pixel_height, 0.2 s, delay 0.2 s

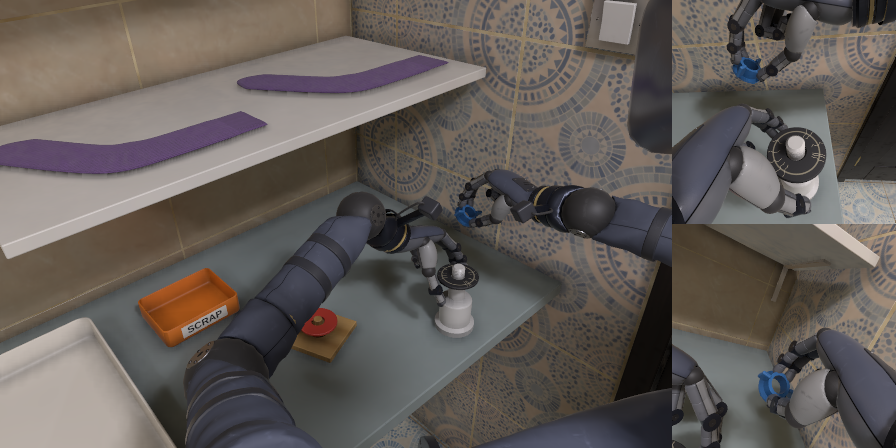R 215 509 820, -48 77 42, -22 -57 79, 22, tips 16 27 124, 24 65 126, 6 63 125, -10 43 56, -22 42 51. L 162 578 711, 44 87 -24, -48 0 -88, 82, tips 15 2 124, 24 -95 126, 6 -95 125, -10 -40 65, -21 -39 60. Base. Camera 674, -3 54 84, 100 5 0

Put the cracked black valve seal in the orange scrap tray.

R470210165500500500485t503530489i497483494m499486493r500500500l501499501 L453274110520528528499t500500500i500500500m500500500r500500501l500500500
